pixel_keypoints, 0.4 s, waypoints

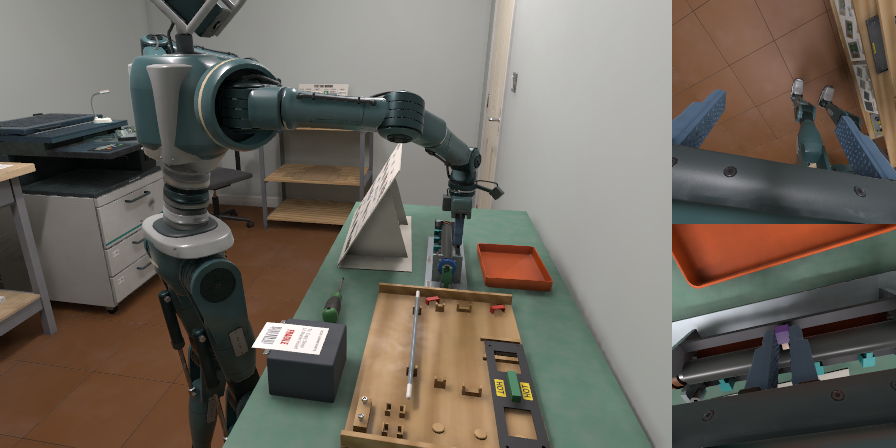R 316 37 1203, 1 94 35, -21 34 -91, 12. L -278 -312 1579, 1 94 35, 62 27 -73, 110. Base. Camera 532, -1 -94 -35

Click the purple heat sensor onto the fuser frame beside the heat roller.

R624459503620522499620527508 L415308500
